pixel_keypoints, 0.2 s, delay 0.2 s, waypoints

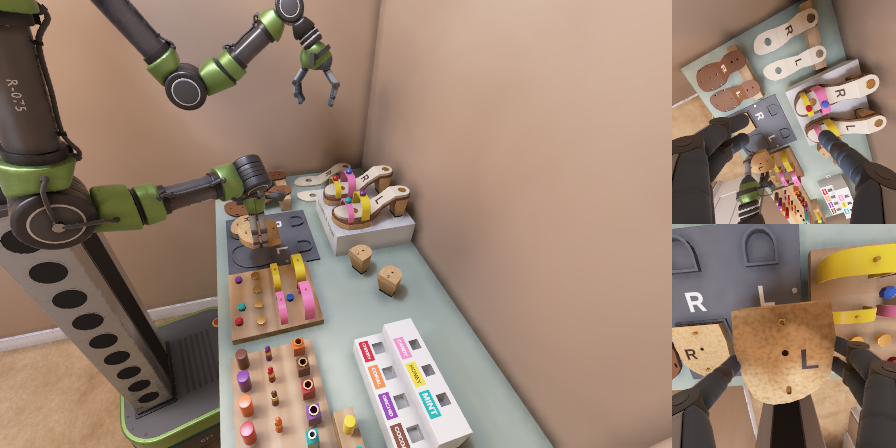R -223 18 909, -4 77 64, 30 62 -72, 91, tips 0 -53 145, 12 56 147, -12 54 146. L -60 -375 951, -5 76 64, 97 18 -15, 74, tips 0 46 145, 12 -45 147, -12 -45 147. Base. Camera 1539, 5 -76 -64

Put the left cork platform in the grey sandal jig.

R409480565413512552416542569t500526498i500476500m500477499 L479247501493316501465310500t500500500i500500500m500500500 B500500500
